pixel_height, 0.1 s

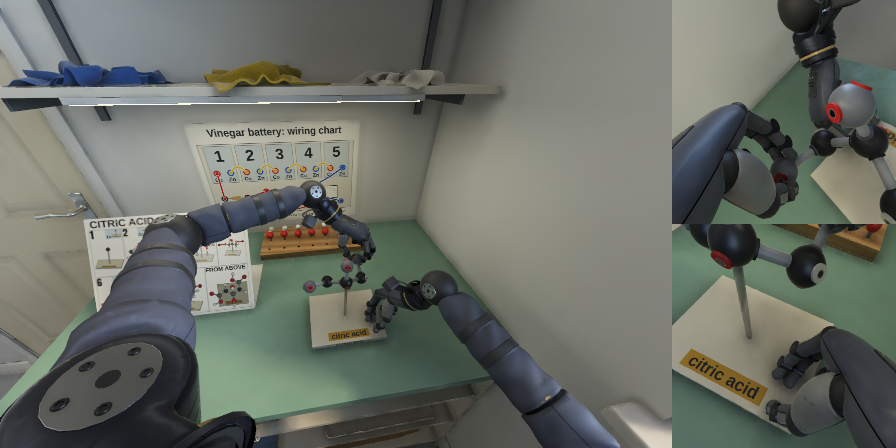R 103 559 358, -37 88 -29, -25 20 95, 20, tips 15 29 125, 23 65 126, 6 62 123, -10 40 66, -22 39 59. L 60 435 474, 12 99 -9, -97 13 19, 20, tips 10 -26 123, 23 -57 123, 5 -65 125, -10 -43 56, -22 -42 51. Base. Head 36 34. Camera 592, 0 55 83, 100 0 0

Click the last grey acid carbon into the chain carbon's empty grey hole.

R373326017497500499516t500500500i500500500m498531507r500500500l500500500 L356257156499501498485t510465486i498507497m500518492r500500500l500500500 B500500500 E500500
